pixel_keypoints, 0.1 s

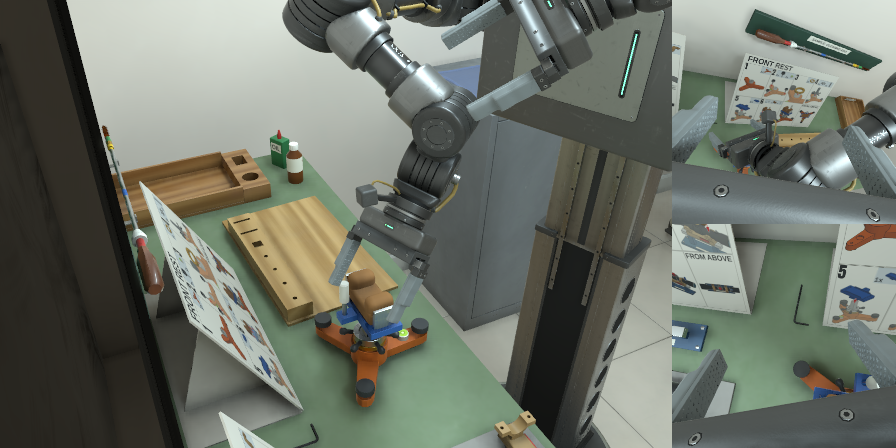R 42 104 910, -44 90 7, -70 -39 60, 107. L 147 -172 701, -81 42 40, -13 -80 58, 110. Base. Camera 843, -2 -83 -56

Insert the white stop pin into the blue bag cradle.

R569502487566645483500583488 L729181502614216502643330502 B500500500
